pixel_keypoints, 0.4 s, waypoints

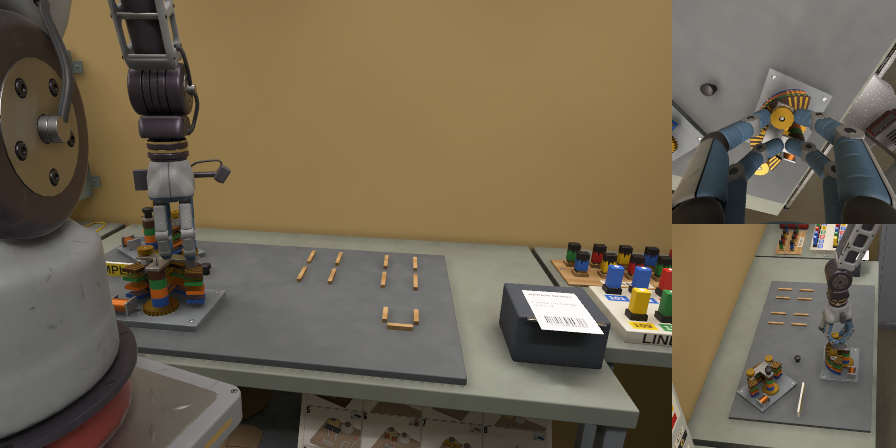R -257 42 750, 0 95 30, 28 29 -92, 23, tips 18 -21 147, 18 18 146, -18 8 143, -18 -8 143. Base. Camera 388, 1 -95 -31

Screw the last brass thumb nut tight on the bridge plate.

R336430496340530500346546494t500497500i500505500m500513503r500487503 B500500500
